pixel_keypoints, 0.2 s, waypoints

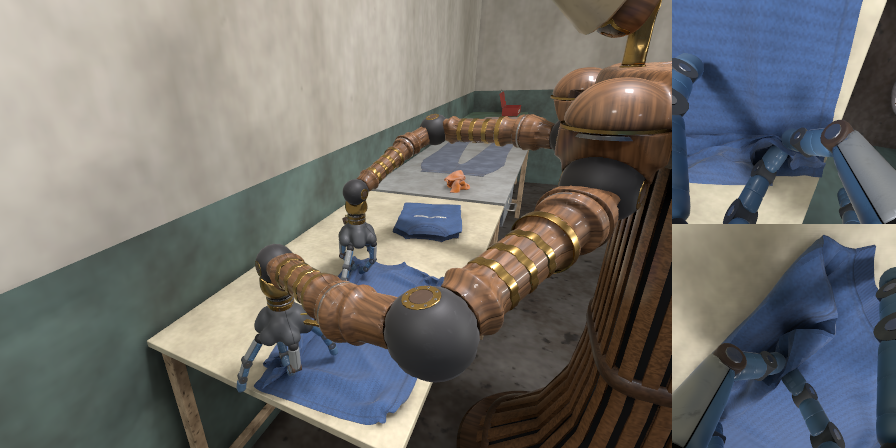R 78 158 1297, 6 92 39, 89 12 -43, 0, tips 0 -11 175, 128 0 171, 0 9 174, -129 0 171. L -111 341 893, 6 92 39, 44 33 -84, 0, tips 0 10 175, 116 0 176, -1 -9 173, -115 0 177. Base. Camera 1492, -6 -92 -39

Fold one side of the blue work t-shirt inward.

R520520499521566498523567501t500516490i502500499m500477483r499500499 L447651498t500485490i502500500m501522484r497500499 B500500500
